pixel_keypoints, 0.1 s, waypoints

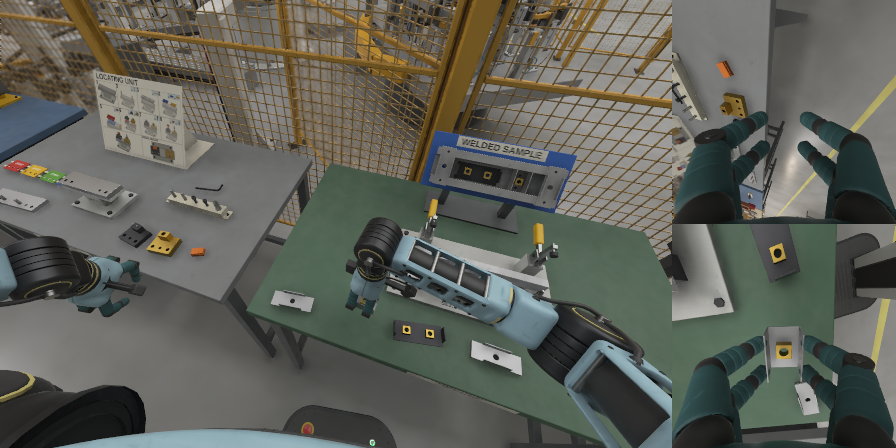R 69 171 614, -1 63 78, -45 69 -56, 34, tips 19 -25 130, 19 25 131, -19 25 131, -19 -25 131. L -455 134 555, -26 34 91, -19 90 -39, 32, tips 19 24 131, 19 -24 131, -19 -24 131, -19 24 131. Base. Camera 1505, 0 -63 -78

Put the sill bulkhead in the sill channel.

R586555485571585482575608491t500514496i500476491m500476491r500524491 L251581500278612500291575500i500500500m500501499r500500499 B500500501
